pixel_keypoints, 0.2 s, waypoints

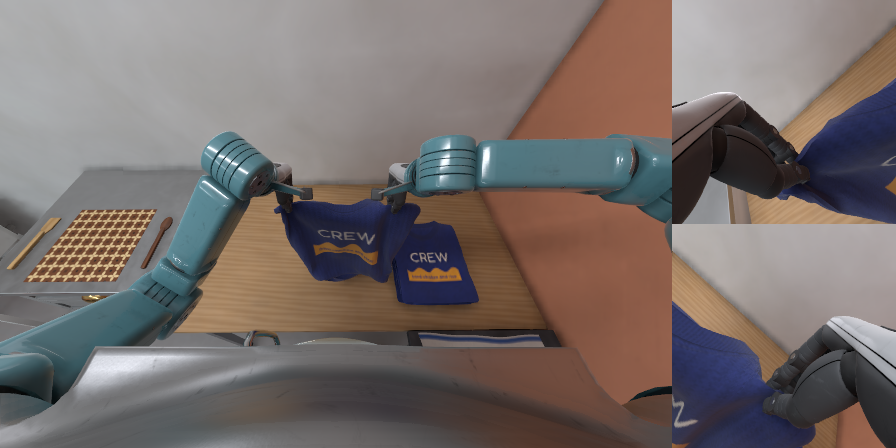R 132 -47 517, 0 58 82, 0 -82 58, 2, tips 13 31 124, 21 47 124, 4 49 127. L -113 -49 518, 0 58 82, -1 82 -58, 0, tips 21 -34 125, 21 -50 126, 4 -46 125. Base. Head 0 55. Camera 1649, 0 -57 -82

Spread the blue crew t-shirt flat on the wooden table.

R566419540554480537553473529t506540481i497477487m501485491 L441418540t500462480i497526486m501511492 B500500500
